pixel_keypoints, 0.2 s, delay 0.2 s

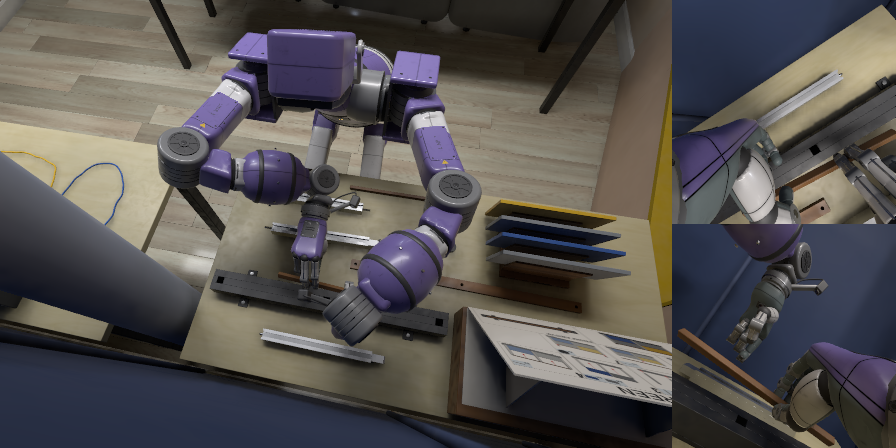R -51 126 839, -5 89 44, -22 43 -88, 4, tips 16 38 123, 23 58 125, 6 56 125, -10 43 56. L 24 158 794, 12 -38 92, 9 -91 -39, 17, tips 17 -24 106, 17 -70 107, 6 -43 74, -10 -40 66. Base. Camera 1657, -4 -42 -91

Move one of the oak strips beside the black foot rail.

R457506505463562525460570535t500515495i499493497m500491496r500500500 L504666500511601502509619499t500500500i500500500m500500500r500500500 B500500500
